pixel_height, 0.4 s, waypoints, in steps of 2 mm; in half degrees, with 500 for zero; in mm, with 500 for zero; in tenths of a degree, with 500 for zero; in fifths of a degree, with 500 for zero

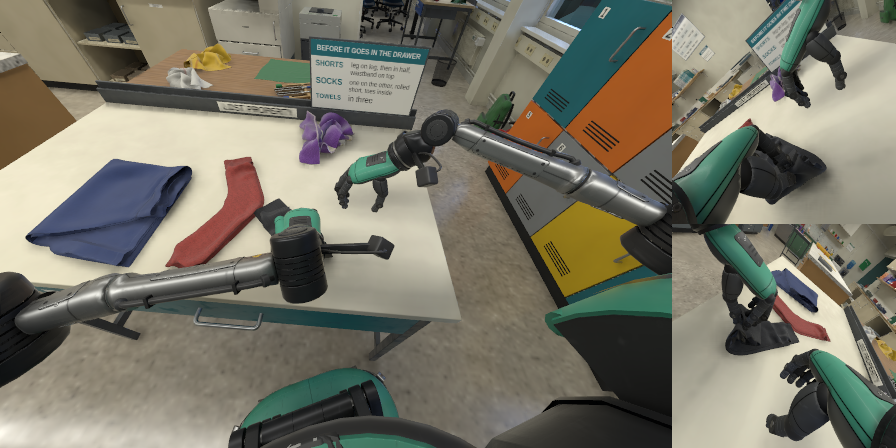R 77 376 354, 1 100 0, -98 1 19, 54, tips 15 12 125, 21 81 125, 4 81 125, -13 82 122, -27 83 110. L -31 390 248, -2 99 16, 15 16 -98, 2, tips 16 -36 125, 22 -52 126, 8 -53 126, -13 -48 122, -28 -49 109. Base. Head -17 41. Camera 1227, 5 79 62, 100 -6 0

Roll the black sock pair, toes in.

R359204425500500500499t500501500m500500500l500500500 L305235427482490496498t505460478i497524488m497513493r500500499l500500500 B500500500
